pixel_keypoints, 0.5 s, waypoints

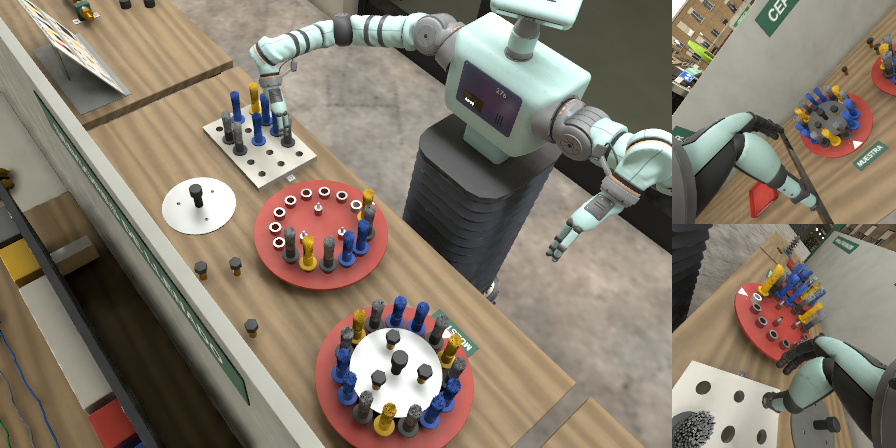R -159 -284 1596, -4 60 80, 27 78 -57, 36, tips 13 15 104, 20 63 105, 5 63 105. L 435 30 1036, -5 59 80, 78 -48 40, 81, tips 13 10 103, 18 -89 104, 3 -90 105. Base. Camera 1291, 4 -59 -80

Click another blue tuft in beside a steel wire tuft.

R417278537420316537418338533t500500500i499501500m500500500 L757463500 B500500500
